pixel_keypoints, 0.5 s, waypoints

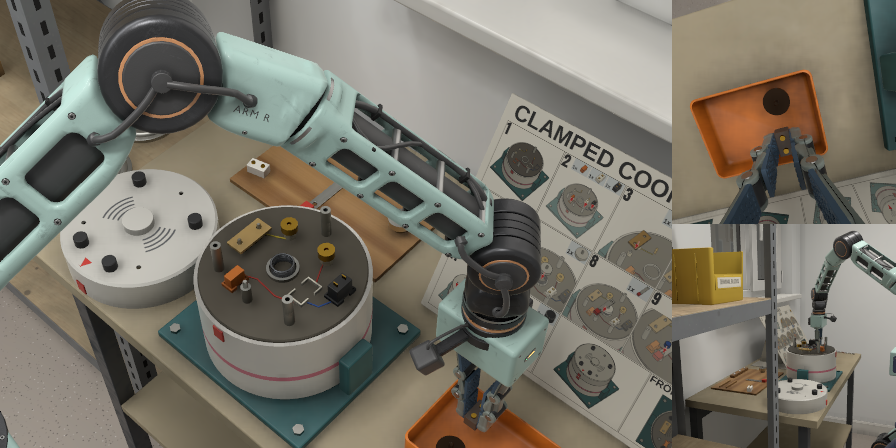R 159 205 1102, 2 66 75, -74 -50 46, 16. Base. Camera 1754, -2 -66 -75

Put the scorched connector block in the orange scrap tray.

R647707524645799525630785518 B500500500
